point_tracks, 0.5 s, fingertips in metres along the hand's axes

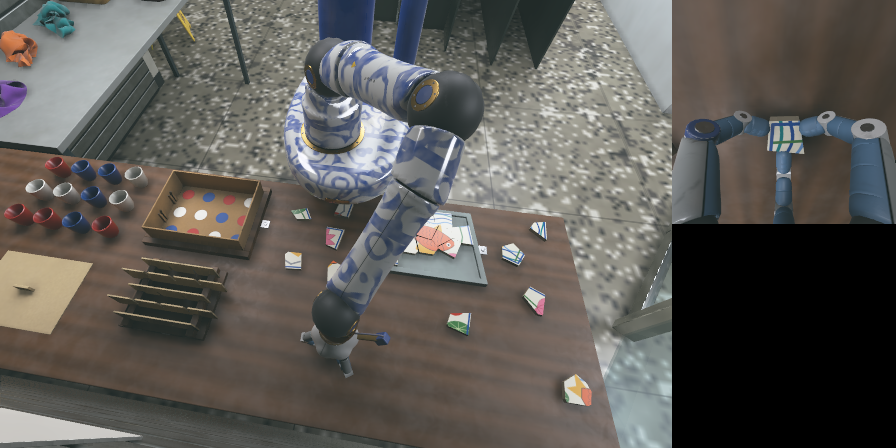R -3 267 714, -1 53 85, -59 68 -43, 35, tips 0 -25 133, 23 13 132, -22 12 131. Base. Camera 753, 0 -53 -85
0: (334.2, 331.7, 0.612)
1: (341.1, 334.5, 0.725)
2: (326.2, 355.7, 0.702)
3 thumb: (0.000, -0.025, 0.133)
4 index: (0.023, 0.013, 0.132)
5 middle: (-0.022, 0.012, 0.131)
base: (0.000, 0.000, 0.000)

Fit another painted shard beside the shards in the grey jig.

0: (366.3, 295.2, 0.610)
1: (366.3, 306.6, 0.720)
2: (356.1, 321.5, 0.703)
3 thumb: (0.000, -0.015, 0.128)
4 index: (0.010, 0.006, 0.124)
5 middle: (-0.011, 0.006, 0.125)
